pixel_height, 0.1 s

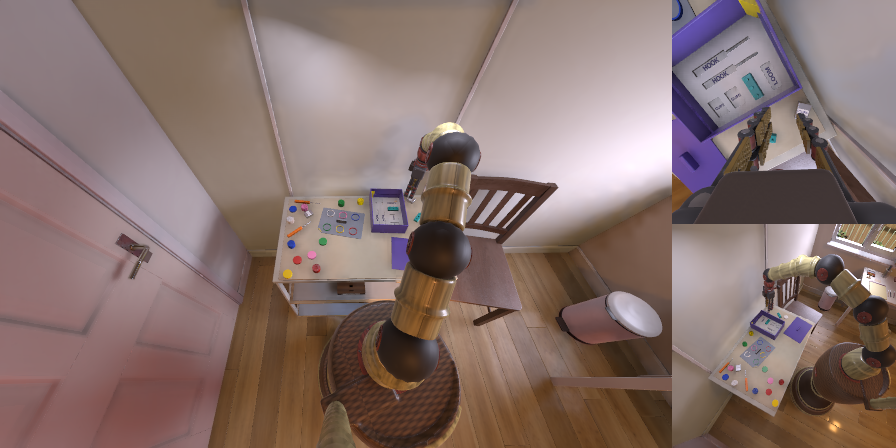R 372 828 762, -1 100 1, 48 -1 88, 41. Base. Camera 951, 0 83 56, 100 0 0

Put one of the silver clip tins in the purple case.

R415190106501524500500 B500500500
